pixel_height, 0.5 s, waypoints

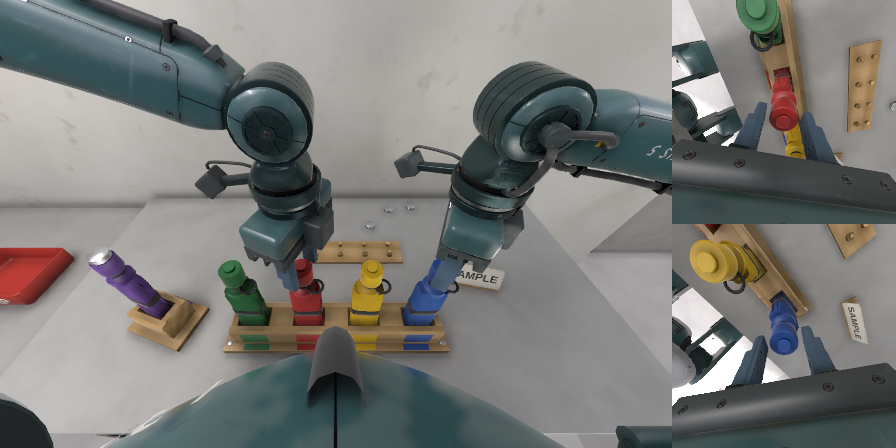R 151 282 197, 0 100 0, 43 0 90, 42. L -49 283 196, 0 100 0, 43 0 91, 42. Base. Head 0 45. Camera 498, 0 71 71, 100 0 0

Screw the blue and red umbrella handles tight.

R442269209500501500484 L301269209500501500484 B500500500
